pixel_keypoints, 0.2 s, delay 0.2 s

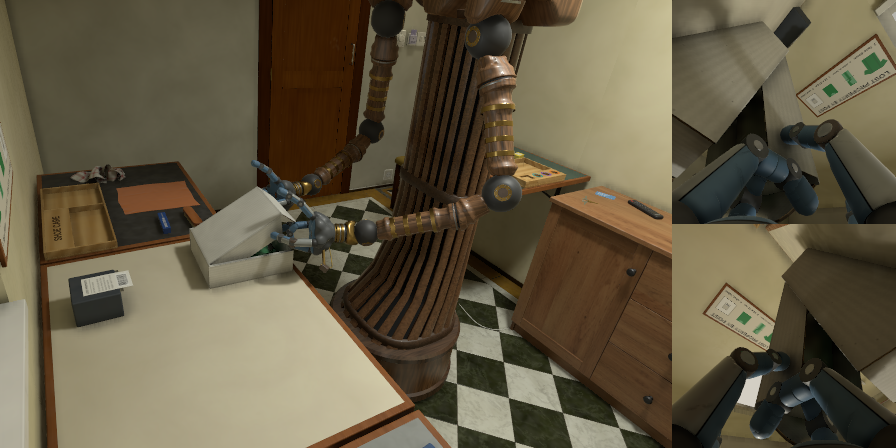R -286 -69 1507, -68 28 -68, 73 38 -57, 0, tips 0 -3 175, -26 0 114, 0 13 181, -140 0 161. L -182 30 1344, -98 1 -21, 19 48 -86, 0, tips 0 8 175, -26 0 113, 3 -10 179, -139 0 161. Base. Camera 1568, 9 -88 -47

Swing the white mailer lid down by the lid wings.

R442455500413467500416470500t500508494i501500500m501486492r500500500 L478512500439516501438511501t500485495i500500500m490511494r499500499 B500500500
